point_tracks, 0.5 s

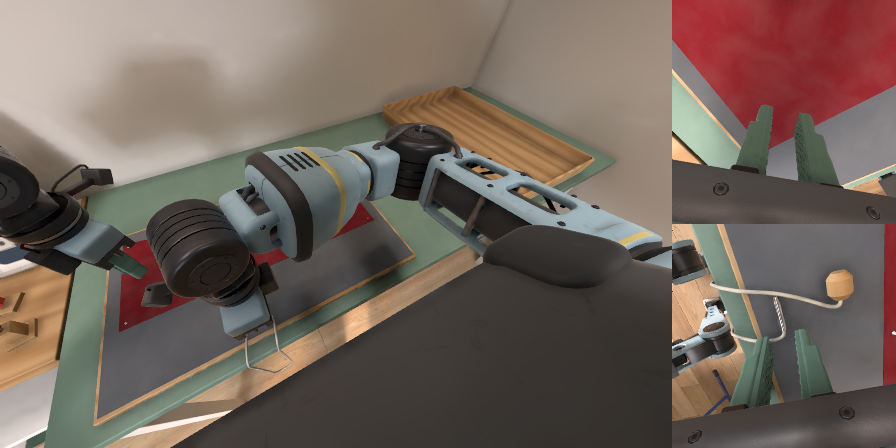R -127 146 381, 1 60 80, -46 -71 53, 21. L -352 76 383, 0 59 81, 96 24 -17, 21. Base. Camera 448, 0 -60 -80
0: (233.9, 281.3, 0.285)
1: (263.7, 319.9, 0.370)
2: (257.0, 297.9, 0.392)
10: (59.9, 227.0, 0.286)
11: (139.2, 270.5, 0.380)
12: (120.1, 264.0, 0.387)
base: (0.000, 0.000, 0.000)

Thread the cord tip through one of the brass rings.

0: (242.0, 288.3, 0.306)
1: (268.3, 323.2, 0.392)
2: (261.8, 302.2, 0.414)
10: (60.2, 226.9, 0.286)
11: (139.4, 270.4, 0.380)
12: (120.3, 263.9, 0.387)
